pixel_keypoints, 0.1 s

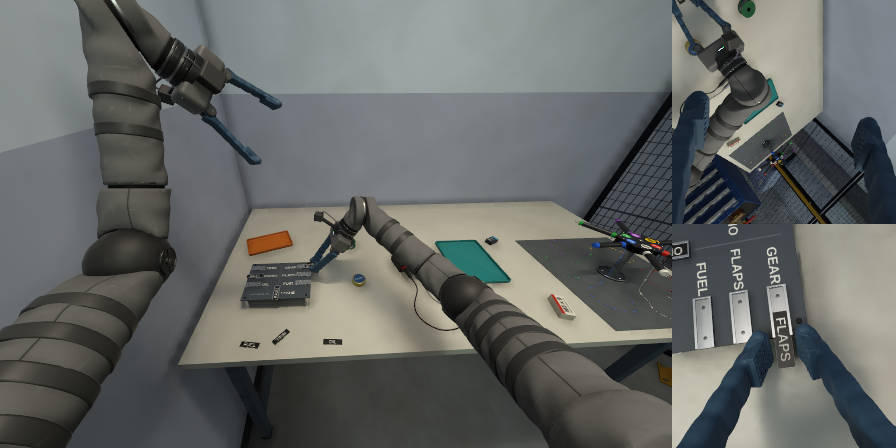R -69 134 780, -58 69 43, -6 -56 83, 21. L -155 -201 506, 57 31 76, 26 -95 19, 124. Camera 596, 0 -83 -56

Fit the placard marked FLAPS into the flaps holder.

R499523500478563505479553495 L374299500
